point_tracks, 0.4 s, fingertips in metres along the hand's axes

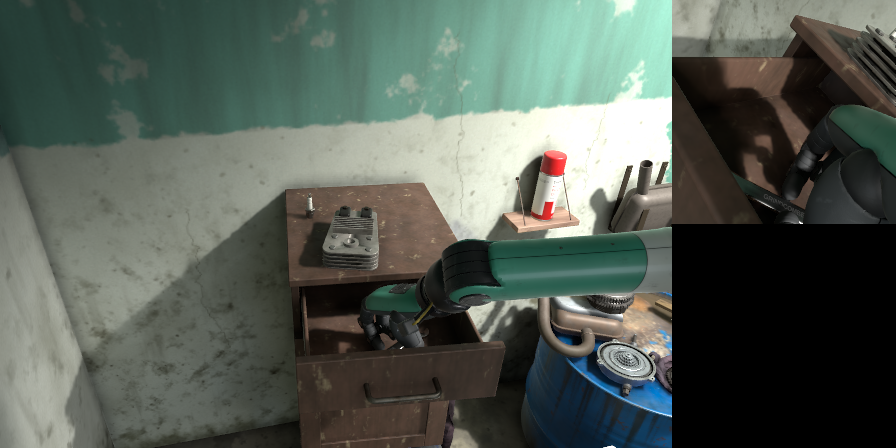R 86 220 847, 0 86 51, -59 -41 70, 4, tips 24 39 133, 27 73 135, 9 55 81. Camera 1297, 0 -86 -50
0: (390.0, 297.3, 0.786)
1: (391.1, 357.7, 0.838)
2: (381.8, 349.3, 0.855)
3 thumb: (0.024, 0.039, 0.133)
4 index: (0.027, 0.073, 0.135)
5 middle: (0.009, 0.055, 0.081)

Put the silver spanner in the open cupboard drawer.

0: (391.3, 282.2, 0.767)
1: (396.2, 348.2, 0.813)
2: (379.3, 333.4, 0.843)
3 thumb: (0.024, 0.030, 0.133)
4 index: (0.025, 0.091, 0.135)
5 middle: (0.009, 0.054, 0.091)
